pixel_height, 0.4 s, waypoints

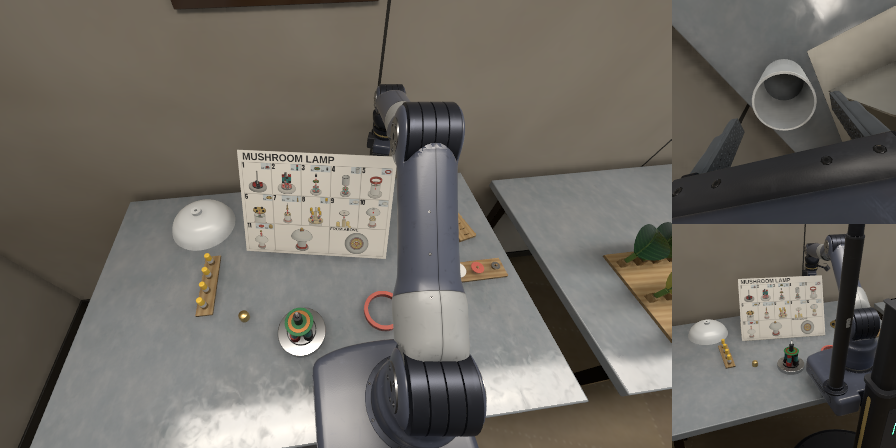R 136 611 687, 0 100 -1, -23 -1 -97, 99. Base. Head -7 53. Camera 750, 0 80 60, 100 0 0

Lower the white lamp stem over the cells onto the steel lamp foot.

R376179086501499500500 B500500500
